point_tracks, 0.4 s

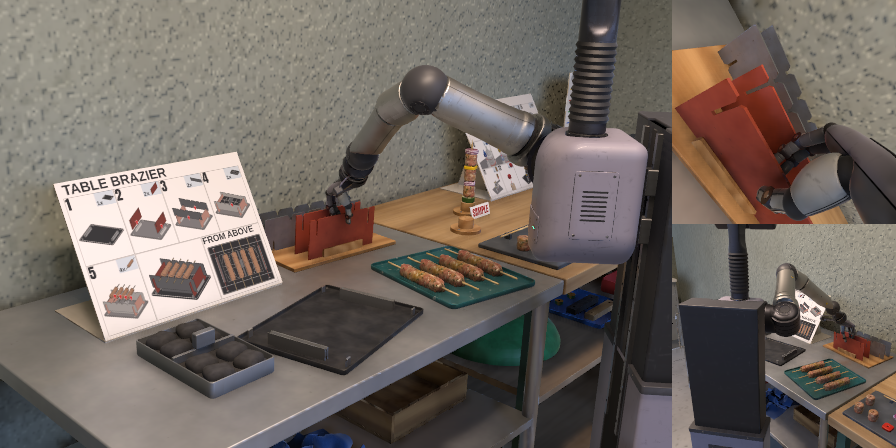R 16 -15 1863, 18 87 45, -65 -24 72, 22, tips 13 22 105, 20 57 105, 5 57 105, -9 34 55. Base. Camera 641, 2 -95 -30
0: (332.5, 170.2, 1.809)
1: (347.8, 218.7, 1.848)
2: (335.8, 214.5, 1.878)
3: (0.013, 0.022, 0.105)
4: (0.020, 0.057, 0.105)
5: (0.005, 0.057, 0.105)
6: (-0.009, 0.034, 0.055)
base: (0.000, 0.000, 0.000)

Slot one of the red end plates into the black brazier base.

0: (332.5, 175.8, 1.812)
1: (345.7, 223.4, 1.856)
2: (337.6, 220.5, 1.877)
3: (0.013, 0.030, 0.105)
4: (0.020, 0.049, 0.105)
5: (0.005, 0.049, 0.105)
